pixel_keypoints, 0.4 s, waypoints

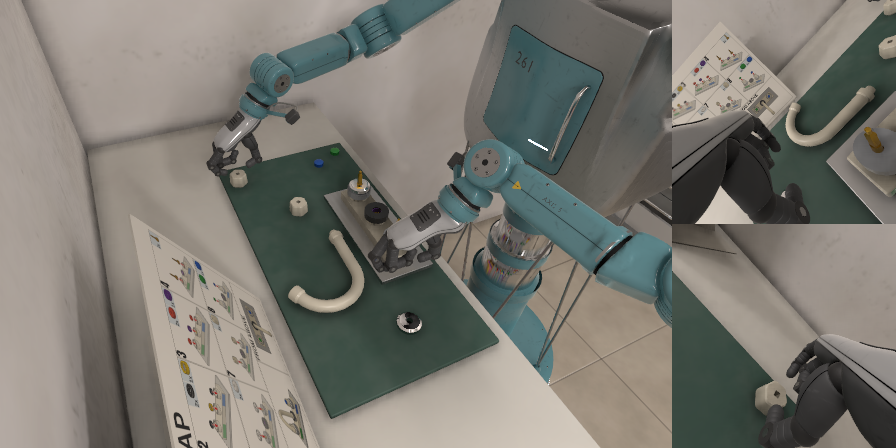R -216 -114 1019, -4 71 70, -85 35 -40, 26, tips 16 18 106, 16 75 108, 6 44 74. L 112 71 772, -3 71 70, 94 -21 26, 31, tips 16 -15 107, 16 -79 108, 6 -44 74. Base. Camera 1480, 3 -71 -70

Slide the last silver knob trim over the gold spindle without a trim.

R394351500412416502390427499t500500500i500500500m500500500 L586565504587627504561643501t500499500i500500500m500500500 B500500500
